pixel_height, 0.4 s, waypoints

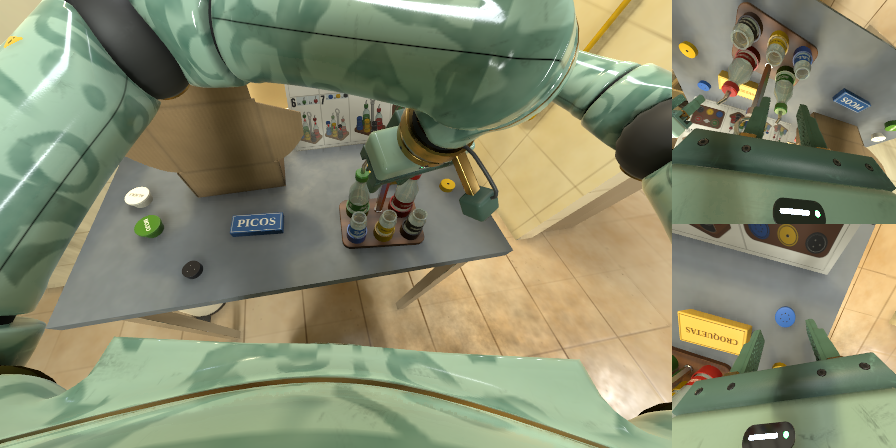R 265 388 506, -13 98 14, 80 2 59, 59. L 80 268 239, -11 93 35, -95 1 -33, 38. Base. Camera 467, 0 86 51, 100 0 0

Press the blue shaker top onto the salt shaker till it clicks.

R430141053500505498500 L317200175478499495521
